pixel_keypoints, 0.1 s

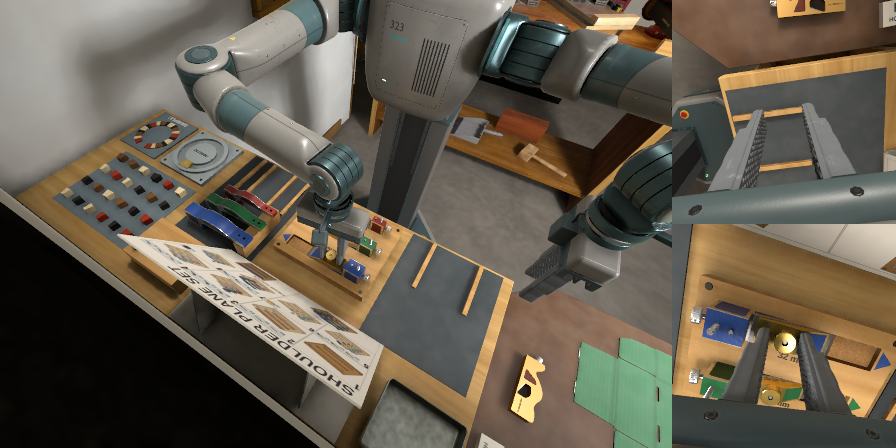R -10 69 677, -3 58 82, -92 -34 20, 31. L 347 104 530, -4 58 81, -53 68 -51, 40. Base. Camera 649, 3 -58 -81

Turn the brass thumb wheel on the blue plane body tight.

R496498500506541513483547487 L741535500691607500697567500 B500500500
